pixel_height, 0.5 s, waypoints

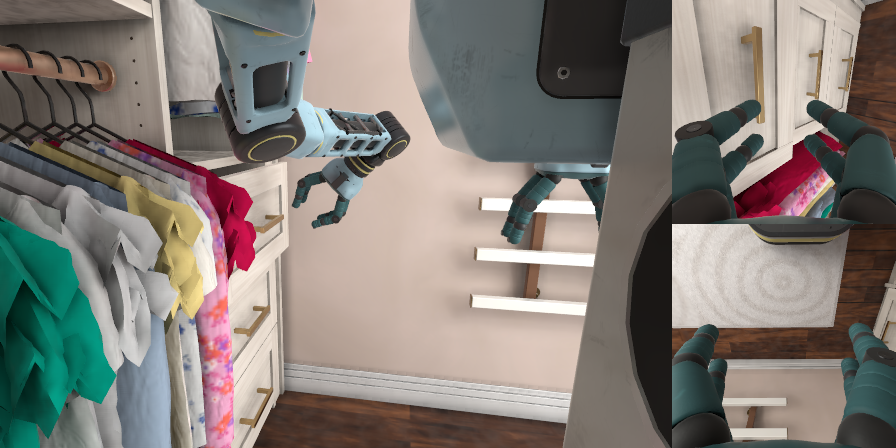R 314 137 521, 0 100 0, -99 0 17, 112, tips 19 -66 131, 19 66 131, -19 66 131, -19 -66 131. L -52 162 796, -66 70 28, 70 71 -11, 39, tips 19 28 131, 19 -28 131, -19 -28 131, -19 28 131. Camera 303, 0 23 97, 100 -1 0

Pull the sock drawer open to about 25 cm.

R559237159500500500500 L307212133500501499498t500498500i500502500m500502500r500498500
